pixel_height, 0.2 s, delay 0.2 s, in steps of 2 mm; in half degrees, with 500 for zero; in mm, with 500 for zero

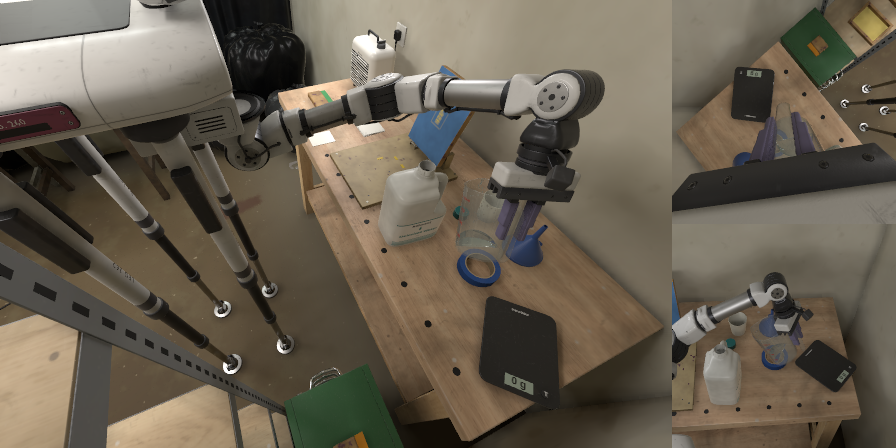R 314 415 293, -3 92 -39, -100 0 7, 22. Camera 1624, 0 80 60, 100 0 0

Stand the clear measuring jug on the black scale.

R506256588519528495478
